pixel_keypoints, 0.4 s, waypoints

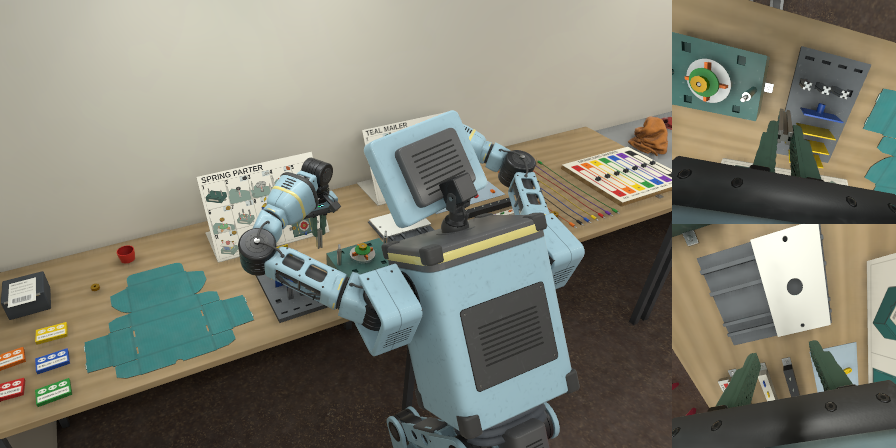R 314 -136 1939, 2 82 58, -40 -52 75, 60. L -53 22 1673, 1 82 57, -91 24 -33, 15. Base. Camera 2002, -1 -81 -58

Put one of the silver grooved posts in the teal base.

R589397500 L523435549519484548525481546
